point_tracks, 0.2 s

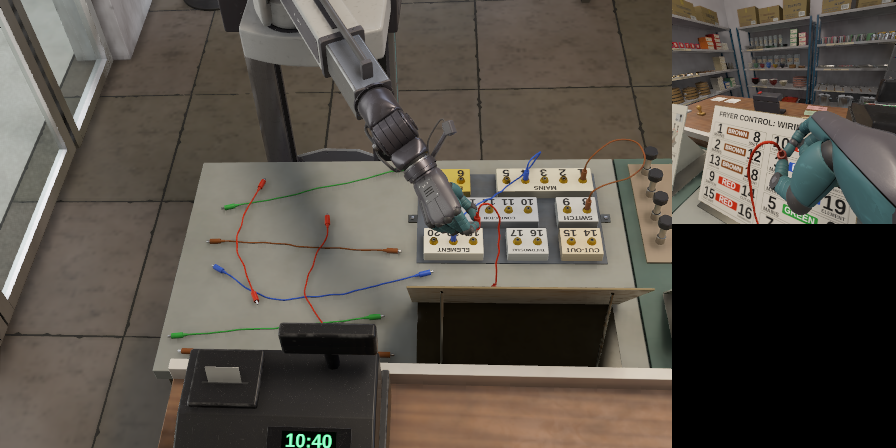R 263 3 1565, 73 52 43, -4 67 -74, 0, tips 19 38 104, 19 58 104, 7 32 70, -7 29 64, -17 31 56. Base. Camera 1484, -9 -64 -76
0: (432.8, 189.9, 1.513)
1: (476.6, 221.1, 1.572)
2: (477.5, 228.4, 1.558)
3: (0.019, 0.038, 0.104)
4: (0.019, 0.058, 0.104)
5: (0.007, 0.032, 0.070)
6: (-0.007, 0.029, 0.064)
7: (-0.017, 0.031, 0.056)
base: (0.000, 0.000, 0.000)

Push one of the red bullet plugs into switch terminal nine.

0: (447.6, 192.6, 1.508)
1: (492.9, 221.3, 1.567)
2: (494.3, 228.6, 1.552)
3: (0.021, 0.049, 0.097)
4: (0.021, 0.048, 0.098)
5: (0.007, 0.033, 0.069)
6: (-0.008, 0.029, 0.063)
7: (-0.016, 0.031, 0.058)
